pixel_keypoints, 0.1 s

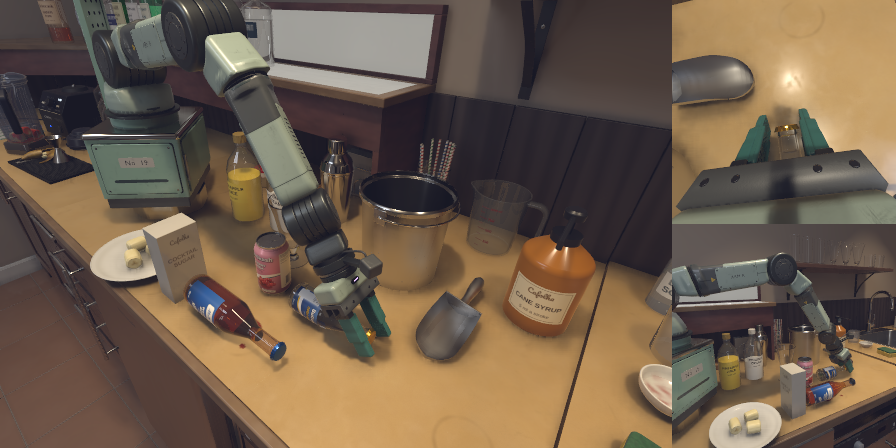R 60 188 585, 44 89 13, -61 40 -68, 41. Camera 488, 2 -85 -52

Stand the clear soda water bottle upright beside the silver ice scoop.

R504574500542657491528682510
